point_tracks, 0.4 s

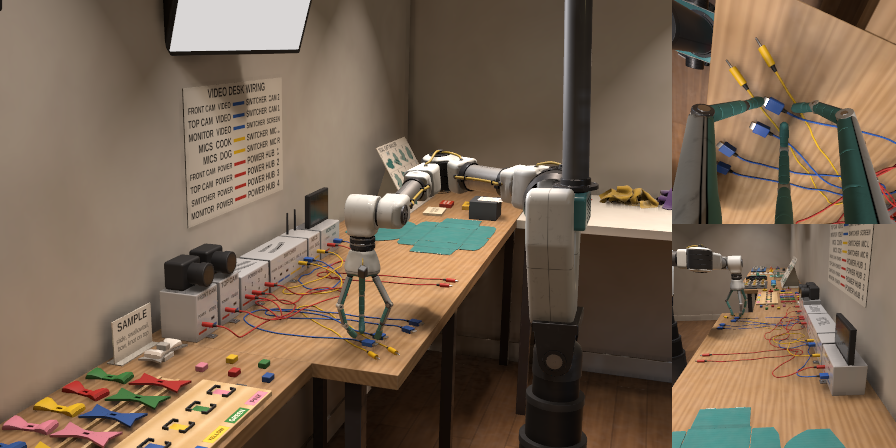R 61 255 1966, 0 98 21, -85 -11 51, 41, tips 0 -41 200, 17 10 199, -17 10 199. Base. Camera 717, 0 -98 -22
0: (361.2, 282.2, 1.940)
1: (372.2, 333.2, 1.951)
2: (349.8, 328.7, 1.982)
3: (0.000, -0.041, 0.200)
4: (0.017, 0.010, 0.199)
5: (-0.017, 0.010, 0.199)
base: (0.000, 0.000, 0.000)

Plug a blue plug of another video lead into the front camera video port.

0: (359.3, 284.4, 1.945)
1: (370.8, 335.2, 1.956)
2: (348.4, 330.9, 1.986)
3: (0.000, -0.040, 0.199)
4: (0.017, 0.011, 0.199)
5: (-0.018, 0.010, 0.199)
